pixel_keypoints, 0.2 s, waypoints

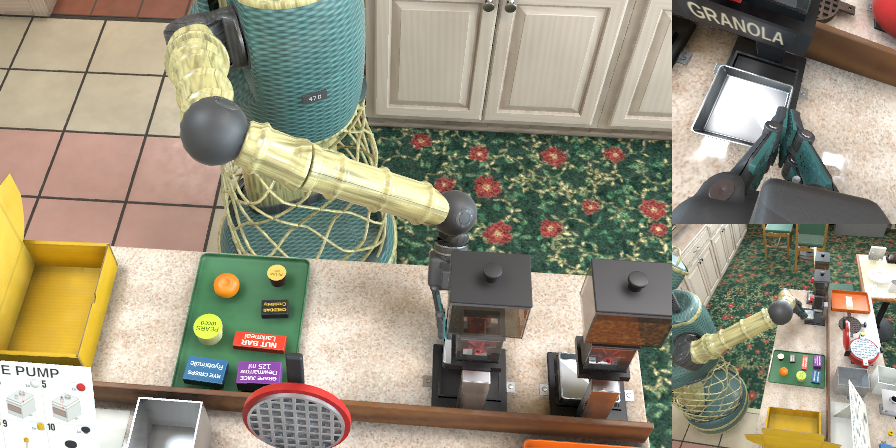R 214 201 1698, -3 96 27, -99 -6 9, 2. Camera 1555, -3 -60 -80

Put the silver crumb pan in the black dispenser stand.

R611581493611668493603667493
